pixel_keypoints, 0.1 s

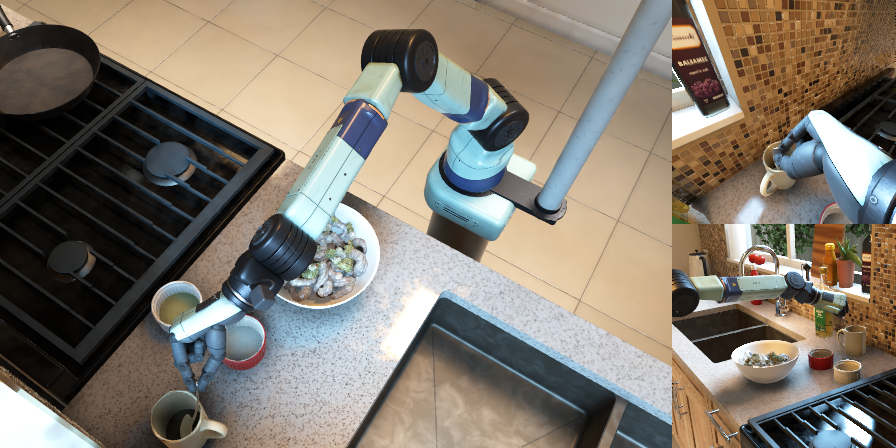R -204 230 888, -9 97 24, -99 -6 -15, 0, tips 16 39 123, 18 50 125, 6 45 63, -10 43 56, -22 42 51. Camera 1045, 2 -53 -85

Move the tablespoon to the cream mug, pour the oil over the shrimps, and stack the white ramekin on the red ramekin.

R366620506371735505354733504t505523489i504476487m500499501r500499500l500500500
